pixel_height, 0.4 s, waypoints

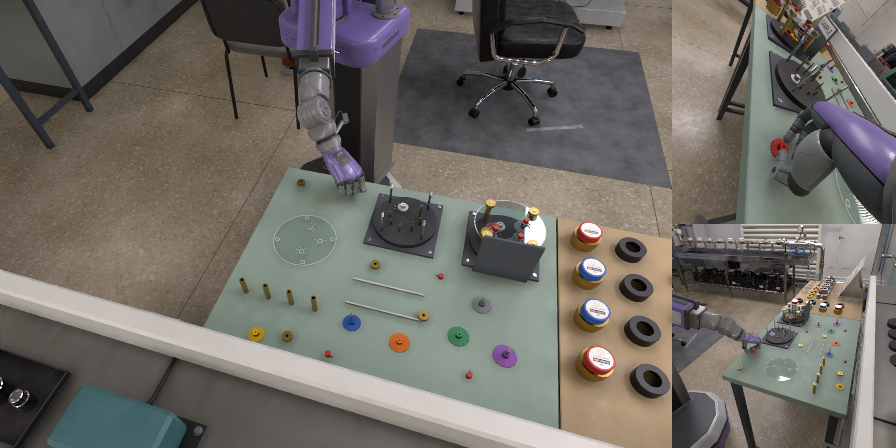R 8 848 810, 0 100 0, 68 0 -73, 0, tips 17 34 104, 18 62 105, 7 36 87, -8 31 78, -18 32 70. Base. Camera 852, -3 77 63, 100 4 0

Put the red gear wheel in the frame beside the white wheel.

R350191000500500500499t500503499i500496499m500499499r500500498l501500499
